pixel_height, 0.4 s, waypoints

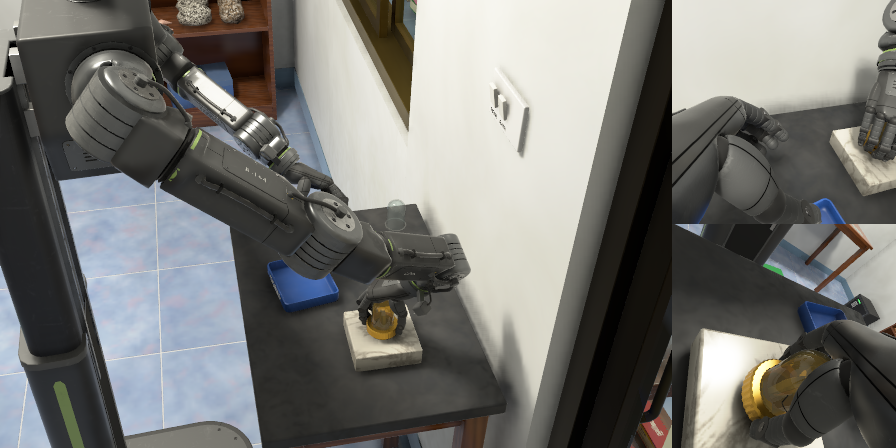R 85 1035 1028, 0 100 0, -90 0 43, 50, tips 14 9 105, 18 71 105, 3 71 105, -11 64 102, -23 66 92. L -24 940 1210, 16 73 -66, -97 0 -24, 62, tips 13 -2 105, 18 -76 105, 3 -77 105, -10 -77 102, -24 -79 90. Base. Camera 1088, 0 62 79, 100 0 0

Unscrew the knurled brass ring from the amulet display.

R381322053500501500502t500498500i500501500m500501500r500502500l500502500 L322218148500500500501t500500500i500500500m500500500r500500500 B500500500
